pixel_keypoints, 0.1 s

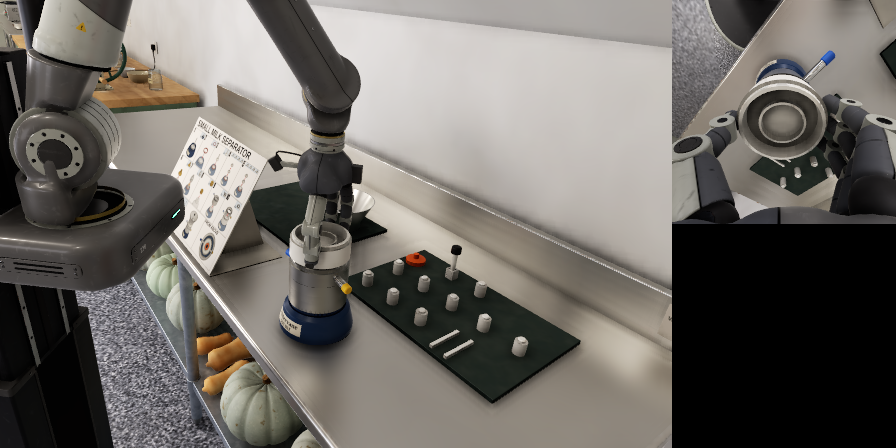R -27 26 910, -6 89 45, 23 -42 88, 109, tips 0 -69 176, 30 57 178, 0 63 178, -30 55 178. Base. Camera 620, 6 -90 -44

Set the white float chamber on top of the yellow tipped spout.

R488437505476547513492506498t500516501i500493500m500488500r500493500 B500500500
